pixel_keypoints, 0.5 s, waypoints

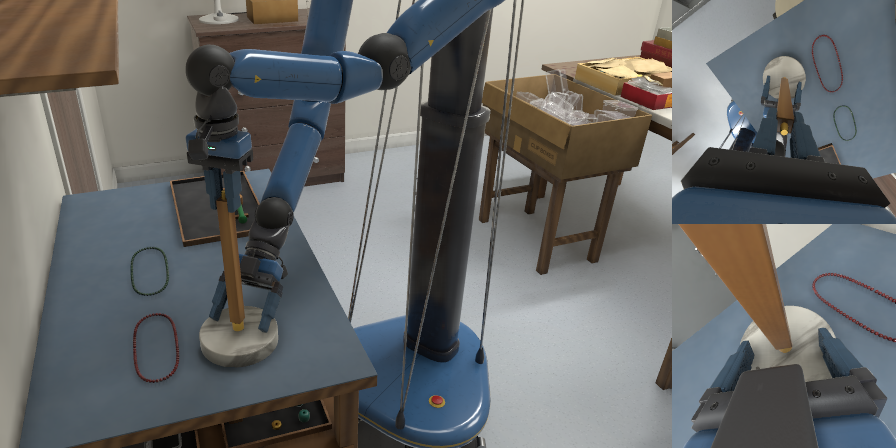R -185 183 1147, -26 90 -35, -94 -16 29, 94. L -188 -38 1011, 0 87 50, -94 -16 29, 22. Base. Camera 777, 0 -87 -50

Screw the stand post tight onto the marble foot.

R422558503431653504378634504 L381368498370466493406467503 B500500500
